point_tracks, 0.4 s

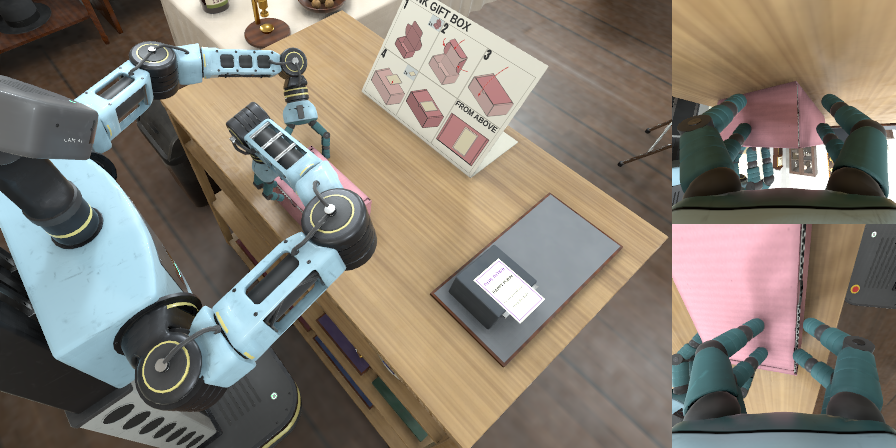R -118 -92 983, 17 39 90, -75 65 -14, 39, tips 19 -28 131, 19 28 131, -19 18 126, -19 -27 131. L -73 -171 1078, 16 96 23, 98 -19 10, 77, tips 19 47 131, 19 -47 131, -19 -47 130, -19 47 132. Base. Camera 1715, -1 -53 -85
0: (267.1, 154.9, 0.875)
1: (293.5, 174.6, 0.987)
2: (273.7, 191.1, 0.979)
3: (0.019, -0.028, 0.131)
4: (0.019, 0.028, 0.131)
5: (-0.019, 0.018, 0.126)
6: (-0.019, -0.027, 0.131)
10: (297.5, 106.2, 1.050)
11: (325.1, 151.6, 1.083)
12: (287.1, 158.3, 1.073)
13: (0.019, 0.047, 0.131)
14: (0.019, -0.047, 0.131)
15: (-0.019, -0.047, 0.130)
16: (-0.019, 0.047, 0.132)
base: (0.000, 0.000, 0.000)

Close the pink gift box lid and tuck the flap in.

0: (278.0, 147.9, 0.885)
1: (294.7, 176.5, 0.997)
2: (274.3, 189.7, 0.977)
3: (0.019, -0.025, 0.131)
4: (0.019, 0.025, 0.131)
5: (-0.019, 0.025, 0.131)
6: (-0.019, -0.024, 0.131)
10: (298.1, 106.0, 1.052)
11: (325.5, 151.4, 1.085)
12: (287.7, 158.0, 1.075)
15: (-0.019, -0.047, 0.131)
